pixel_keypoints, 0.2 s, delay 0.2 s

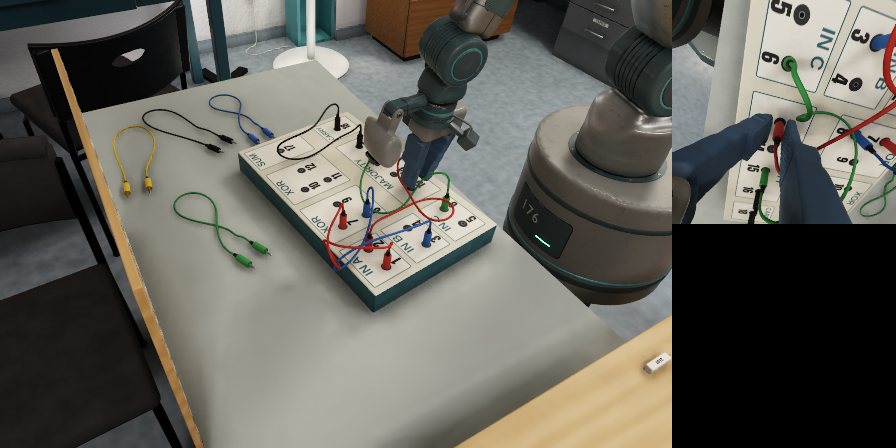R 134 -82 908, -13 67 73, -82 35 -46, 16. Base. Camera 1402, 3 -72 -70

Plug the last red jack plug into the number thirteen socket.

R591349500578428496570433504 B500500500
